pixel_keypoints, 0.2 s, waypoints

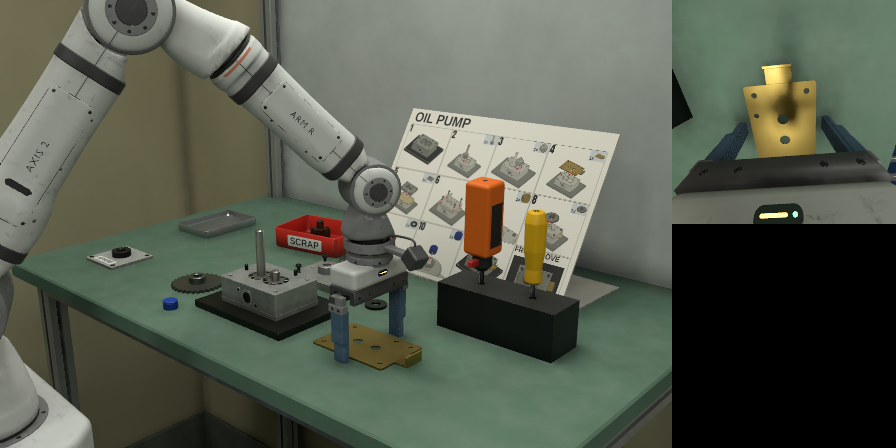R 48 163 1125, 2 96 29, -70 22 -68, 104. Camera 491, -2 -96 -29

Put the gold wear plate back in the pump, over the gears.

R532551500552657488512686513
